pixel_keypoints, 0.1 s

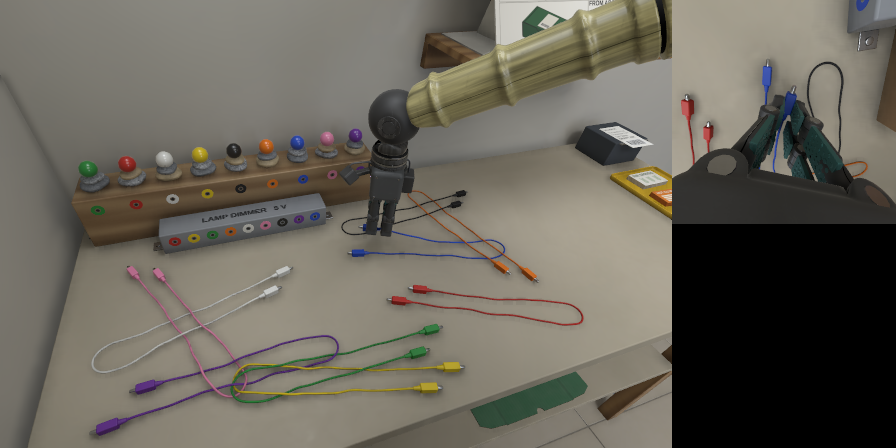R 88 1 752, -3 75 66, 12 -65 75, 11. Base. Camera 1351, 4 -75 -66

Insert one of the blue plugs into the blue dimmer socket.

R530419478523499486527492474 B500500500
